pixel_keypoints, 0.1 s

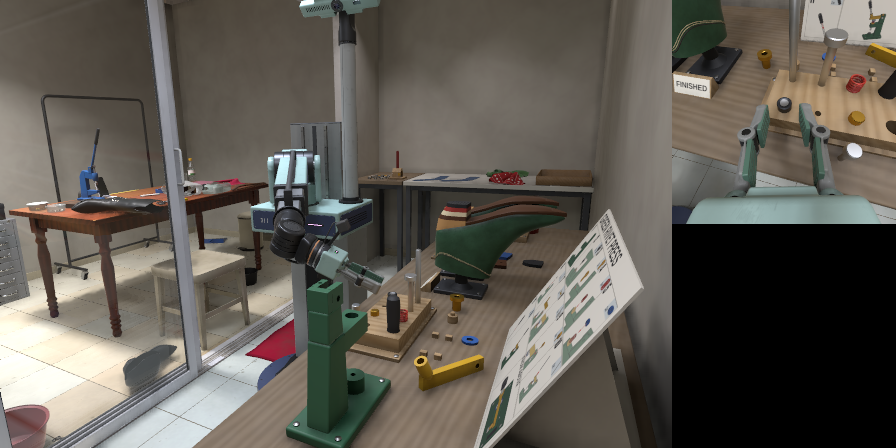R 90 135 993, 89 43 -12, -23 22 -95, 36. Base. Camera 420, -3 -98 -22

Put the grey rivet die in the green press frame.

R495554499543582499539595499 B500500500
